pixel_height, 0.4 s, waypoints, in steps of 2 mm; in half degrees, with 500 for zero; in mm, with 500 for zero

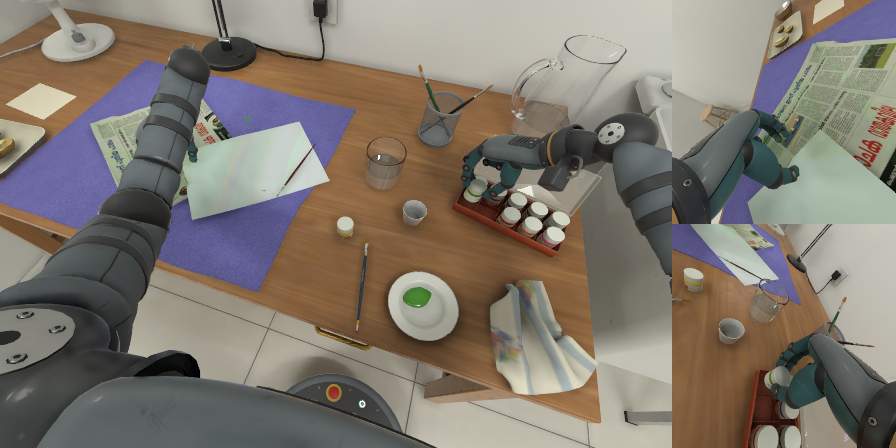R 275 459 370, -6 100 2, -63 -6 78, 25, tips 15 26 124, 24 65 126, 6 66 125, -10 43 56, -22 42 51. L -338 476 457, 0 100 -1, 99 0 15, 46, tips 15 -16 124, 24 -77 125, 6 -77 125, -10 -41 66, -21 -39 60. Camera 1279, 0 85 52, 100 0 0

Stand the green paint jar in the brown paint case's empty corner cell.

R475188405500500500485t501515496i499492498m500493498r500500499l500500500 L176158402500500500501t500500500i500500500m500501500r500500499l500500500
